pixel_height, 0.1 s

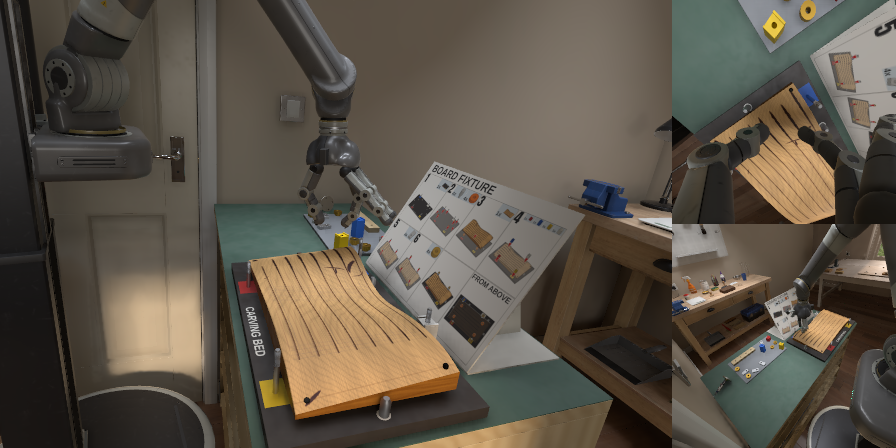R 17 261 837, 8 100 -3, 95 -9 -31, 38, tips 0 -32 176, 30 122 160, 0 29 179, -30 124 157. Base. Camera 407, 3 32 95, 100 -9 0

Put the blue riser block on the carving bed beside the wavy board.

R331208146501476501499t500500500i500504497m500499500r500500500 B500500500
